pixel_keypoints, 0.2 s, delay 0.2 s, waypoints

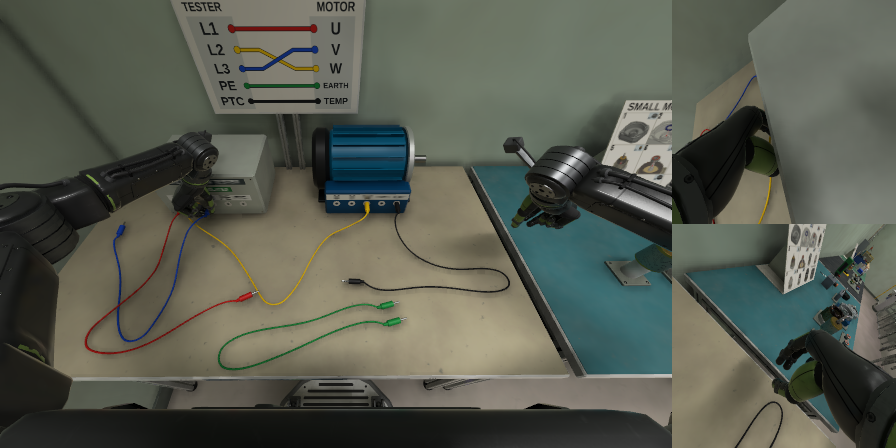R 438 -6 570, -2 56 82, 95 -23 19, 21, tips 15 29 124, 24 65 125, 7 65 125, -10 40 66, -22 39 60. L -373 -38 703, 17 56 81, 98 -21 -6, 7, tips 13 -35 124, 24 -56 125, 7 -58 125, -10 -43 56, -22 -42 51. Base. Head 0 52. Camera 585, 0 -62 -78

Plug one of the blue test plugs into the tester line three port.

R725441501677497500693490502t500500500i500500500m500500500r500501499l500500500 L342435499374477500368479500t505477491i498511496m499513494r500500500l500500500 B500500499
